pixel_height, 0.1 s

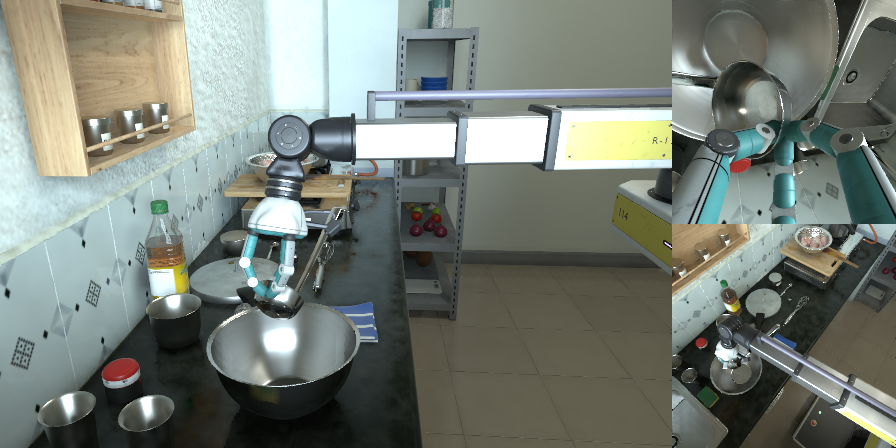R -113 365 717, -15 92 -35, -38 -38 -84, 1, tips 0 -8 146, 8 4 144, -8 4 144. Camera 589, 0 33 94, 100 1 0

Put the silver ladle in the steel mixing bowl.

R259299222503500499499t500517490i499490497m501490496
